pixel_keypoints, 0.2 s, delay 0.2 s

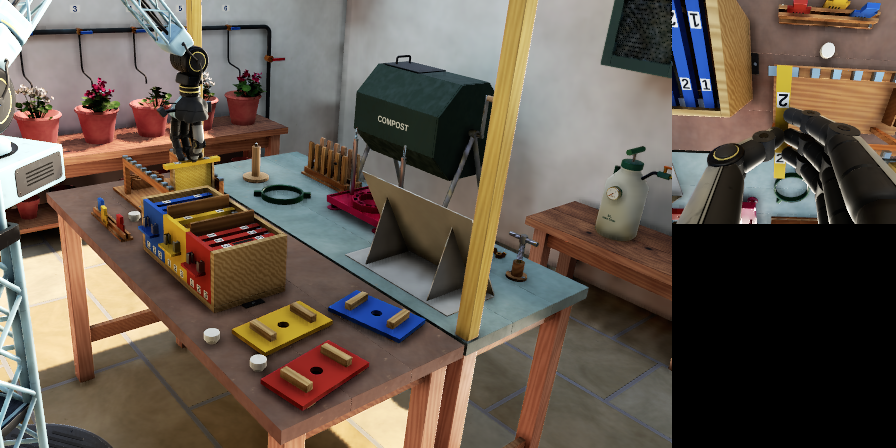R -430 -210 1949, -6 91 40, -62 -35 70, 0, tips 0 -11 175, 30 8 178, 0 8 178, -30 8 178. Base. Camera 832, 7 -92 -40

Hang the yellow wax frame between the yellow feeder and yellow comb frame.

R356288471358350472354348472t500532480i500482491m500482492r500481491
